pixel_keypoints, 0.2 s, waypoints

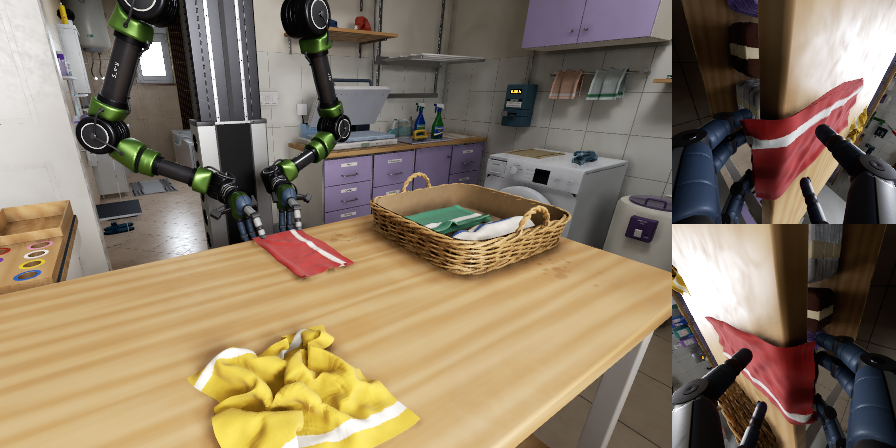R -212 45 948, 49 84 -23, -37 44 82, 69, tips 0 -44 146, 12 42 147, -12 42 147. L -121 24 1000, 25 90 -37, 37 -44 -82, 69, tips 0 44 146, 12 -43 147, -12 -42 147. Base. Camera 1263, 0 -93 -36

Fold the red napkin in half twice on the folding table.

R404466497t500500500i500500500m500500500 L449454497462497493453518501i500500500m500500500 B500500500
